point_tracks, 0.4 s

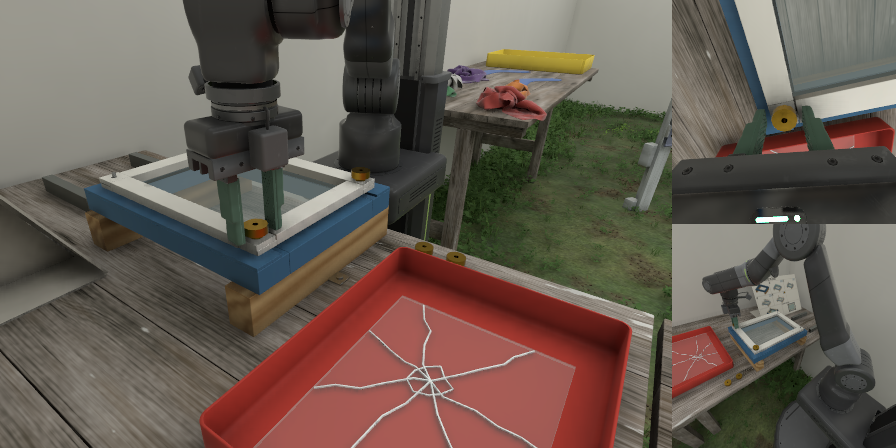R -89 1 470, -1 89 46, 70 -33 64, 40. Base. Camera 336, 1 -89 -46
0: (244.7, 114.7, 0.415)
1: (231.2, 232.8, 0.451)
2: (275.2, 215.3, 0.489)
base: (0.000, 0.000, 0.000)

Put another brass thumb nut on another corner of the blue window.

0: (262.6, 87.6, 0.410)
1: (249.8, 210.2, 0.444)
2: (288.7, 192.6, 0.486)
